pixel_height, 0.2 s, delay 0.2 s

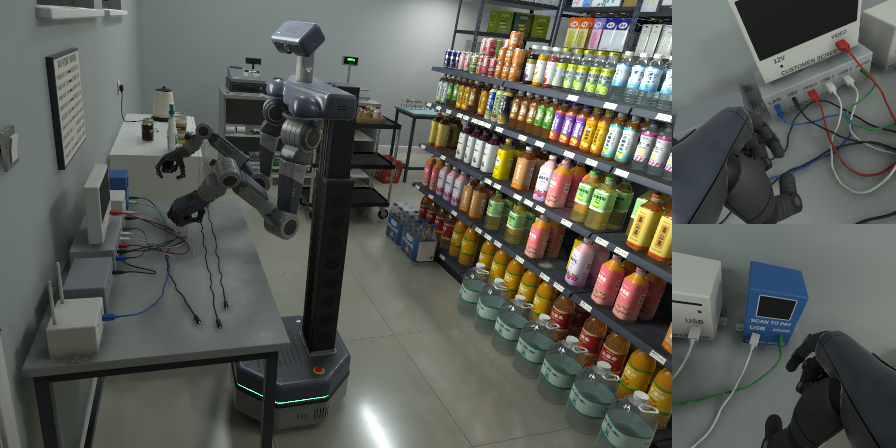R -610 618 1874, -3 94 -34, -100 0 9, 35, tips 16 14 112, 15 82 116, 6 44 74, -10 40 66, -21 40 59. L -403 597 1382, -10 94 33, 95 -1 30, 9, tips 18 -30 106, 18 -64 108, 6 -44 74, -10 -40 66, -21 -40 59. Base. Camera 752, 4 37 93, 99 -10 0

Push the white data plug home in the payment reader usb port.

R160182116500536500484t500508494i502489491m500500500r500500499l500500499 L185223154500500500501t500501500i500500500m500500500r500500500l499500499 B500500500
